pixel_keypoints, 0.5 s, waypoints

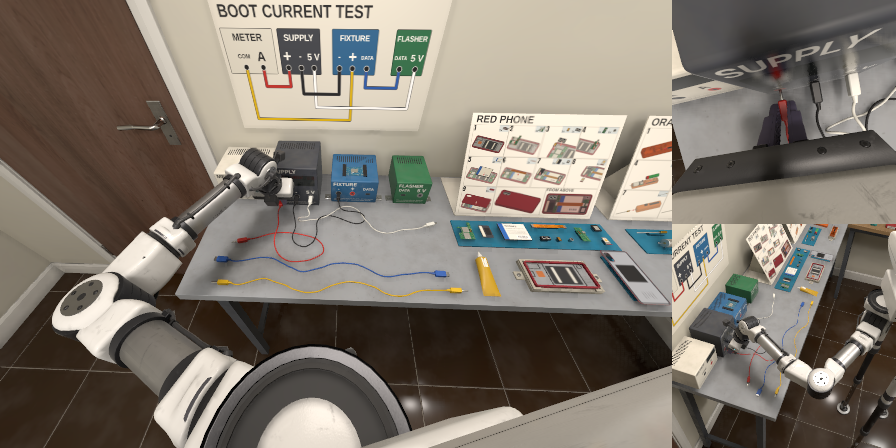R -172 -72 786, 2 26 97, 100 3 -2, 11. Camera 596, 0 -66 -76

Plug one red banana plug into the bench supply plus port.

R435439506441462505448462505
